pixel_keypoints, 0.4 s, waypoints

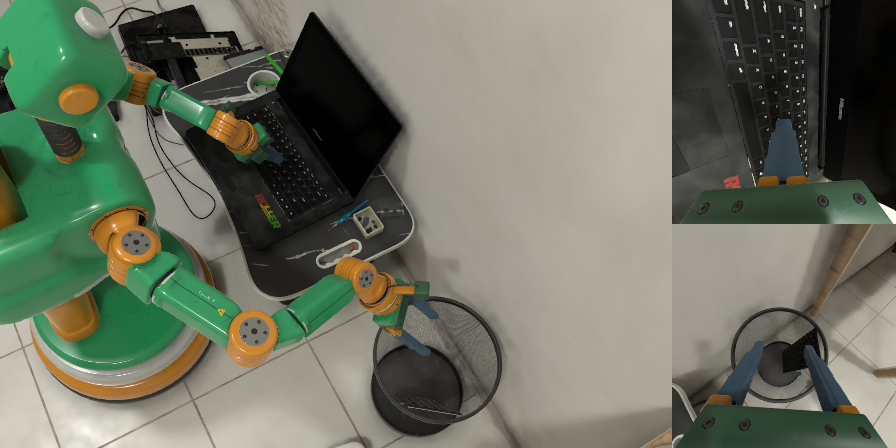R 167 197 1284, 59 50 63, -27 86 -44, 60. L -133 -149 1594, 39 18 90, 76 -62 -21, 0. Camera 1649, 6 -45 -89

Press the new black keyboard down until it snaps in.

R554617501 L415376497445393497436405498
